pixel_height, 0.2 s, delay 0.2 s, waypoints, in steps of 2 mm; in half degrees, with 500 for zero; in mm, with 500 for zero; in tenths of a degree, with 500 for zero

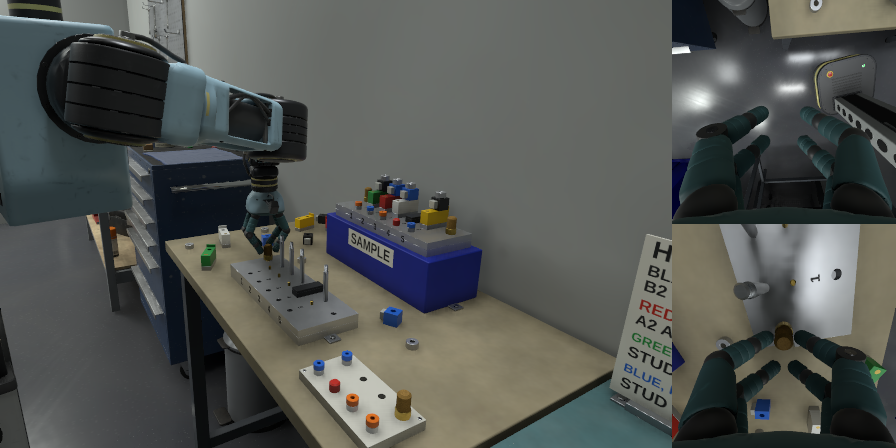R -155 375 1016, 0 100 0, -92 0 -38, 20, tips 18 -18 131, 19 18 131, -19 12 129, -19 -12 128. L -550 258 1122, 0 100 0, 46 0 -89, 32, tips 19 24 131, 19 -24 131, -19 -24 131, -19 24 131. Base. Camera 1288, 1 30 95, 100 -2 0

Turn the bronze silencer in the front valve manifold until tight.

R260245456500423500499t500500500i500500500m500505502r500495502 L111181515500500500501t500499499i500500500m500500500r500500500 B500500500
